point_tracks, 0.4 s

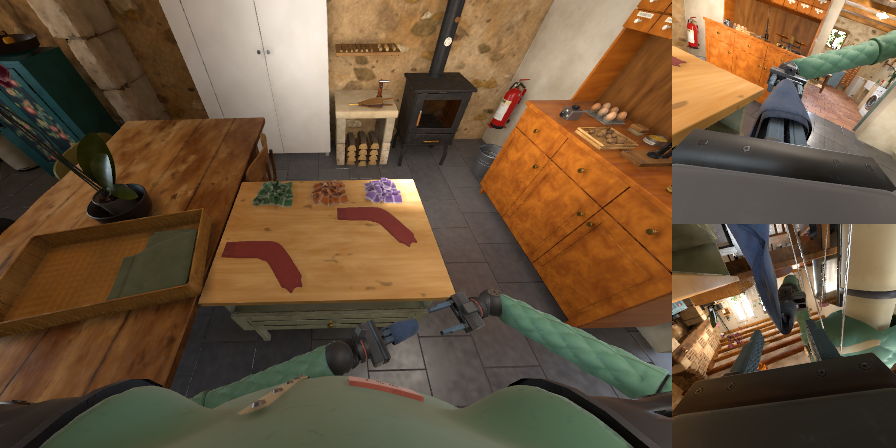R 327 308 733, -96 22 -18, 28 73 -62, 59. L 201 322 694, 94 -27 22, 35 65 -68, 4. Base. Head 0 50. Camera 1609, 0 -64 -77
0: (469.8, 308.7, 0.754)
1: (430.9, 307.5, 0.758)
2: (444.9, 332.3, 0.708)
10: (365.4, 345.0, 0.667)
11: (403.6, 333.5, 0.686)
12: (399.4, 326.0, 0.702)
base: (0.000, 0.000, 0.000)
head: (-0.002, 0.872)

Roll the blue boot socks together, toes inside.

10: (365.4, 345.0, 0.667)
11: (403.3, 332.9, 0.687)
12: (399.7, 326.5, 0.700)
